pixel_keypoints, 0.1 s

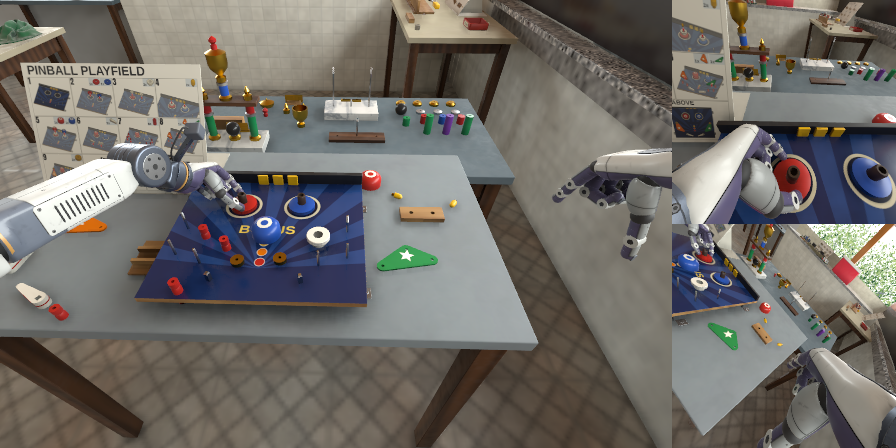R 362 -4 469, 0 72 70, -32 -66 68, 72, tips 15 -12 123, 15 106 123, 6 43 75, -10 40 66, -21 39 59. L -214 -59 733, 62 55 57, 22 57 -79, 31, tips 15 -13 124, 15 -73 125, 6 -45 63, -10 -43 56, -22 -42 51. Base. Head -13 44. Camera 1331, 0 -72 -70

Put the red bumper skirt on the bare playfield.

R807383500779526504728466497t500500501i500500500m500500500r500500500l501500500 L357407500403470494403449506t500508500i500488500m500500503r500500501l500500502 B500500500
